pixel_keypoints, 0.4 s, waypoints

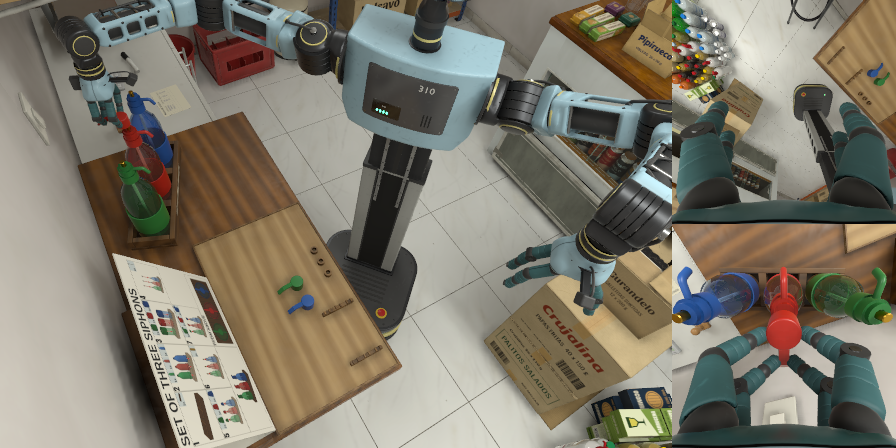R -561 -267 1110, -9 55 83, 17 83 -53, 29, tips 18 -22 130, 19 23 131, -19 11 131, -19 -11 130. L 362 105 747, -6 54 84, -94 -33 14, 112, tips 19 66 131, 19 -66 131, -19 -66 131, -19 66 131. Base. Camera 1165, 7 -54 -84

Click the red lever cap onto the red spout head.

R265291517282341511281355519t501522491i499464481m499467478r499532479 L751541500 B500500500
